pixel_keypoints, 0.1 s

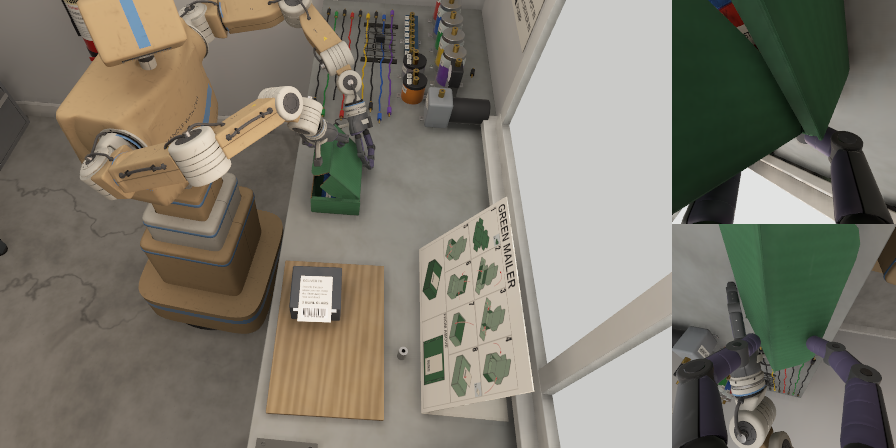R -21 -212 1247, 20 9 98, -98 1 20, 44, tips 0 -31 146, 0 30 147. L 98 -175 1366, 27 92 28, 42 -37 83, 0, tips 0 8 145, 0 -6 146. Base. Camera 1101, 2 -54 -84

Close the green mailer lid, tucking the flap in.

R487369511503387514483387508t500500500i500499500 L522349500535407503530412497t500497499i500504498 B500500500
